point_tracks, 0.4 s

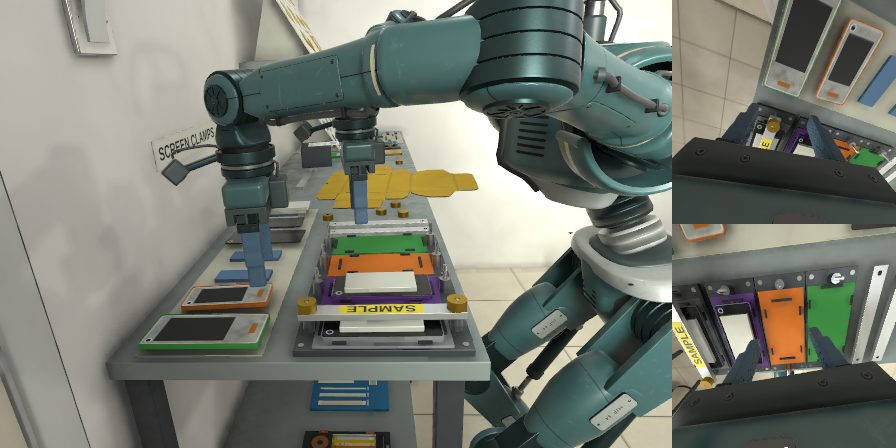R 38 -25 748, 6 94 34, -5 -34 94, 69. L -98 51 577, 7 94 34, -4 -34 94, 68. Base. Camera 343, -7 -94 -34
0: (354.3, 136.6, 0.707)
1: (360.4, 216.6, 0.706)
2: (355.3, 200.3, 0.790)
10: (247.7, 172.3, 0.536)
11: (263.8, 248.8, 0.619)
12: (255.9, 277.6, 0.536)
base: (0.000, 0.000, 0.000)

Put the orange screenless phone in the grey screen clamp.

0: (319.6, 136.8, 0.790)
1: (324.5, 208.5, 0.789)
2: (325.0, 194.3, 0.873)
10: (219.1, 176.2, 0.612)
11: (238.0, 243.0, 0.697)
12: (223.7, 269.4, 0.610)
